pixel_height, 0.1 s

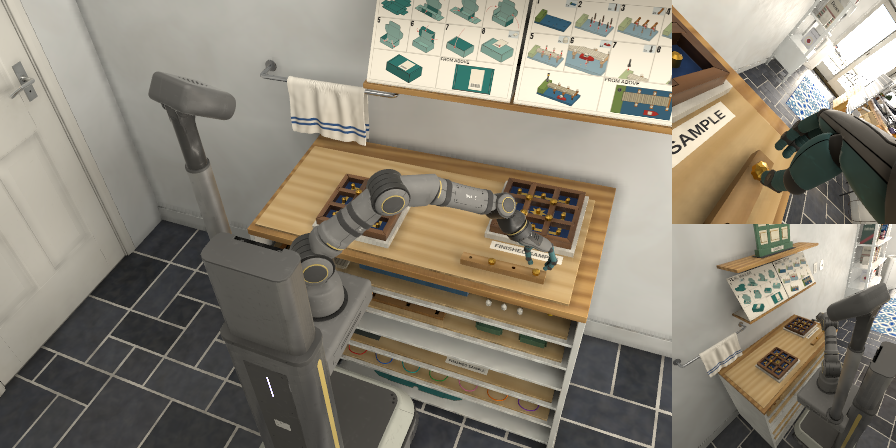R 406 1269 1141, 4 100 -1, 90 -4 -42, 28, tips 13 19 105, 17 60 106, 3 59 106. Base. Camera 1341, -7 68 73, 99 11 0

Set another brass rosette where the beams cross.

R536265057t500499500i500500500m500500500 B500500500
